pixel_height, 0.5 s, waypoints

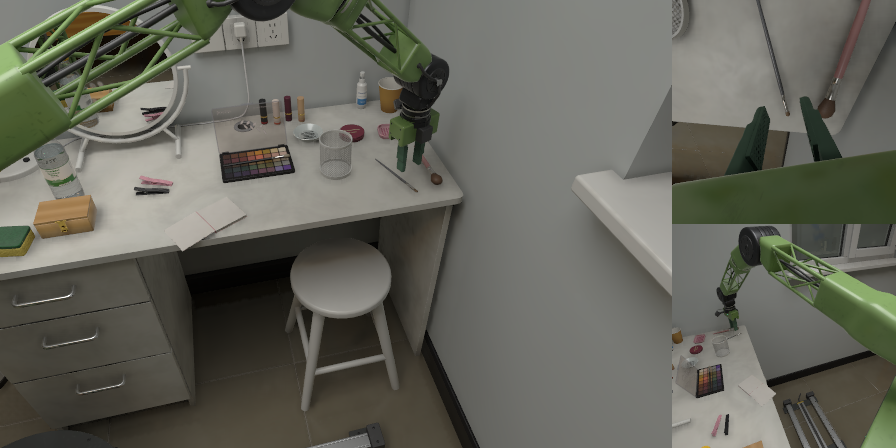R 179 717 970, 0 100 0, 82 0 58, 40. Base. Camera 772, 0 68 73, 100 0 0

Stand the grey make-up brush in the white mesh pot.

R406177017500500500479 B500500500
